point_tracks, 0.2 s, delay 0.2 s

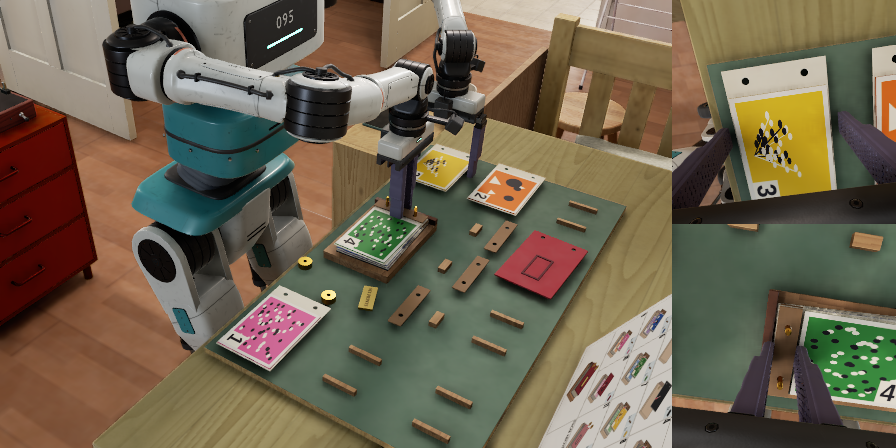R 122 -32 1398, -2 81 58, -54 48 -69, 23. L 229 -133 1583, -2 81 59, 84 33 -44, 119. Base. Camera 844, 1 -81 -58
0: (404.5, 150.5, 1.328)
1: (405.5, 200.6, 1.412)
2: (394.5, 211.3, 1.383)
10: (448.7, 109.8, 1.512)
11: (472.7, 170.3, 1.552)
12: (413.8, 150.9, 1.613)
base: (0.000, 0.000, 0.000)

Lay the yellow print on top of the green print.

0: (404.4, 150.4, 1.327)
1: (404.2, 201.8, 1.409)
2: (395.7, 210.1, 1.386)
10: (448.7, 109.6, 1.512)
11: (468.8, 168.9, 1.556)
12: (417.5, 152.1, 1.609)
